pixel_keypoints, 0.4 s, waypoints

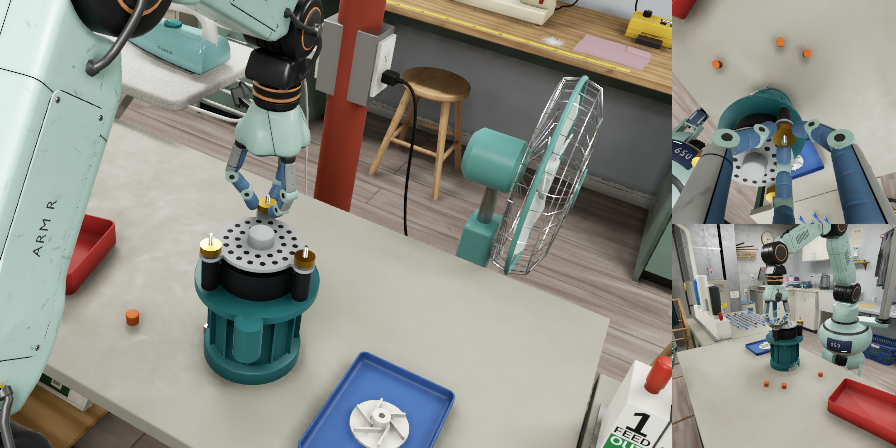R -94 -32 918, -13 80 58, 99 4 16, 21, tips 0 -18 147, 16 9 147, -16 9 147. Base. Camera 733, 13 -81 -58

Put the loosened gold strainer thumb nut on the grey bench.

R437347499425469492436458506t500511496i488491493m512494494 B499500500
